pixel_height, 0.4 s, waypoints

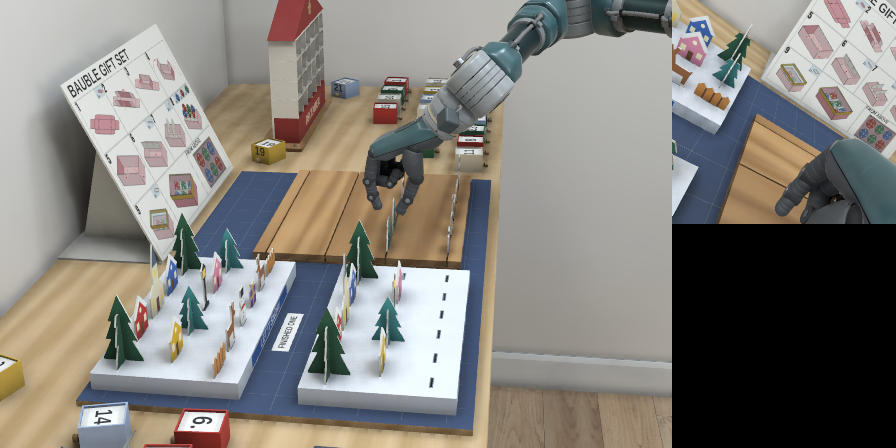R 65 555 1376, -11 99 2, -94 -11 32, 9, tips 15 29 124, 15 64 125, 6 44 74, -10 40 66, -21 39 60. Base. Camera 654, -1 39 92, 100 2 0

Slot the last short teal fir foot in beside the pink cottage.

R387203093500500500499t500500500i500500500m500500500r500500500l500500500 B500500500
